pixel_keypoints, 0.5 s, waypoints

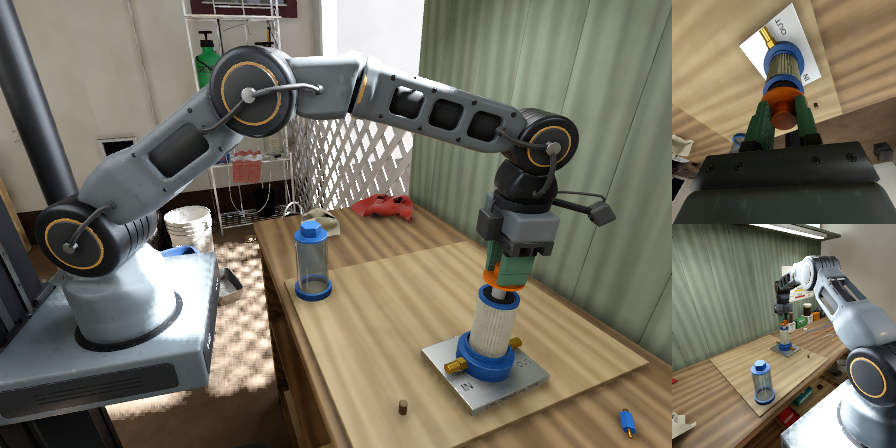R 249 66 510, 2 90 43, 3 43 -90, 28. Base. Camera 497, -1 -90 -43

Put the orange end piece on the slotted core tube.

R682459509659561500672583518 B500500500
